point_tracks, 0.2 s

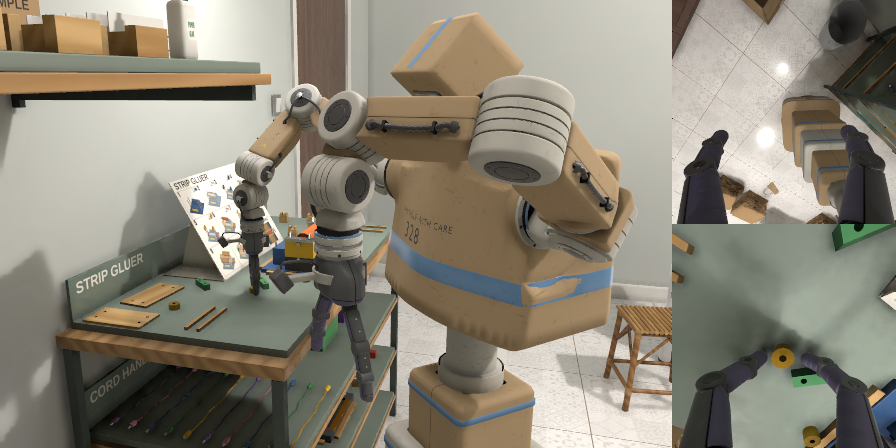R -208 158 1522, 1 97 25, -23 -24 94, 38, tips 0 -28 146, 0 27 147. L 5 180 766, 1 97 24, -42 -21 88, 126, tips 0 75 146, 0 -74 147. Base. Camera 1354, -1 -97 -24
0: (251.8, 239.5, 1.492)
1: (254.9, 288.4, 1.494)
2: (252.7, 280.7, 1.549)
3: (0.000, -0.028, 0.146)
4: (0.000, 0.027, 0.147)
10: (337.7, 273.9, 0.737)
11: (316.1, 340.1, 0.830)
12: (365.1, 388.1, 0.701)
13: (0.000, 0.075, 0.146)
14: (0.000, -0.074, 0.147)
base: (0.000, 0.000, 0.000)

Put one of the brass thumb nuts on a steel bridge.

0: (251.9, 239.5, 1.492)
1: (254.5, 286.8, 1.505)
2: (253.2, 282.1, 1.539)
3: (0.000, -0.015, 0.146)
4: (0.000, 0.015, 0.147)
10: (337.8, 273.9, 0.737)
11: (316.2, 340.2, 0.830)
12: (365.2, 388.1, 0.701)
